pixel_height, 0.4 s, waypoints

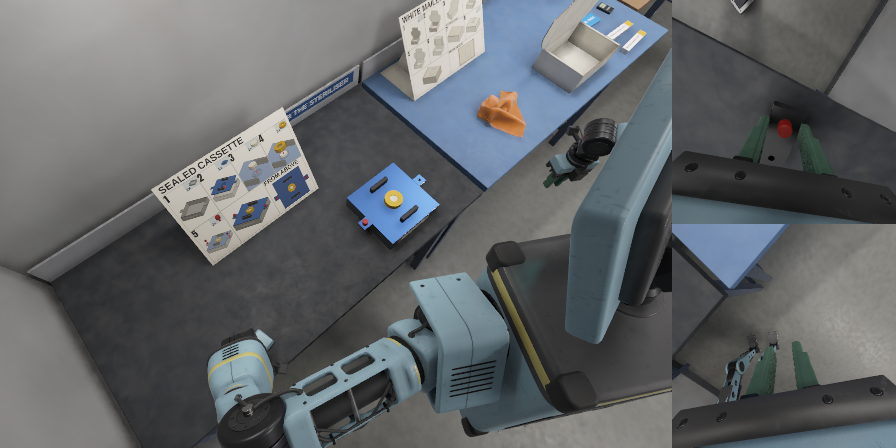R 659 929 576, 0 100 0, 98 0 20, 22. L -184 1054 92, 1 100 -1, -59 0 -81, 38. Base. Camera 1089, 2 91 42, 100 -2 0

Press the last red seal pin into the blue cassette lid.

R552181160 L258358035500500500462 B500500500
